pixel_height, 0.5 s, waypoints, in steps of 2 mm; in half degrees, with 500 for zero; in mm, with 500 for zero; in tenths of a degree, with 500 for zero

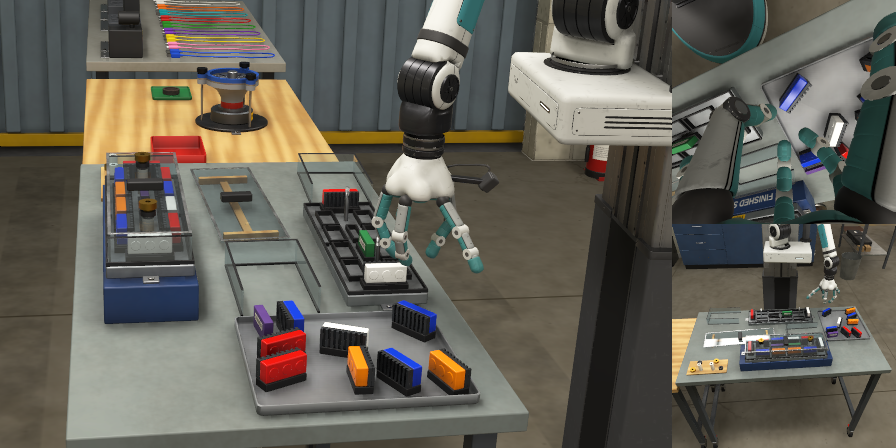R 146 604 1537, 0 100 -1, -91 -1 -42, 38, tips 0 -27 147, 112 -36 129, 16 22 147, -16 22 146, -113 -37 129. Base. Camera 1583, 2 35 94, 100 -5 0

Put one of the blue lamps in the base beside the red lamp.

R416289463501460500501t500500500i500500500m500500500r500499500l500500500 B500500500
